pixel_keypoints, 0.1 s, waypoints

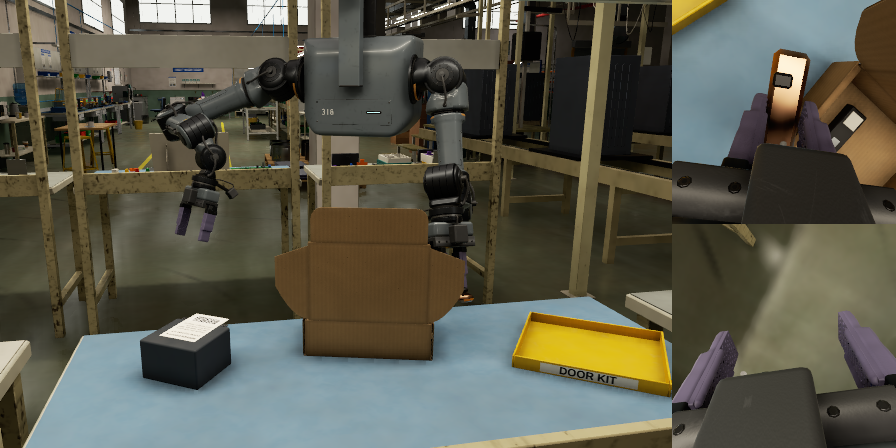R -381 26 1555, -23 97 -3, -74 -15 65, 94. L 234 120 1181, 6 99 -12, -91 1 -42, 31. Base. Camera 513, 0 -97 -23

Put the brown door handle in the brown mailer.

R367447500369518500344507499 L561497497550585504572585492 B500500500
